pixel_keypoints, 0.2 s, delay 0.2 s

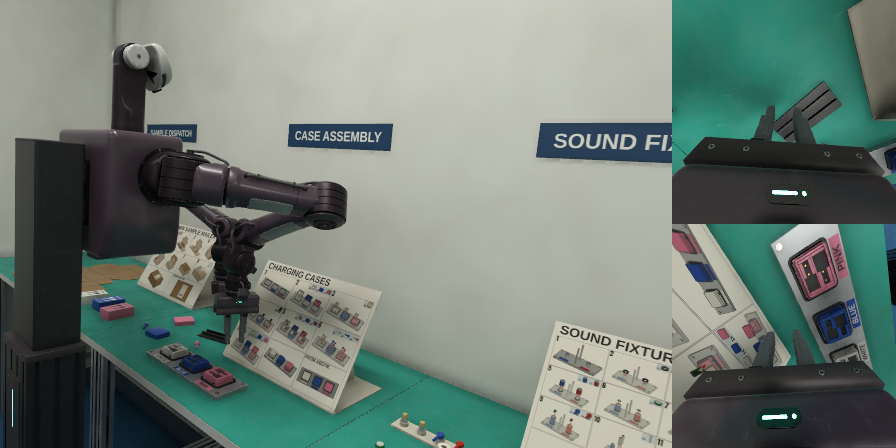R -270 304 1219, -8 99 11, -90 -3 -44, 26. L -351 294 1475, 1 99 14, 28 13 -95, 26. Base. Camera 550, 8 -99 -12

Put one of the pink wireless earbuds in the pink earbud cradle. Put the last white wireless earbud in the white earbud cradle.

R379587562385648558369649566 L401570570407621584399616571 B500500500
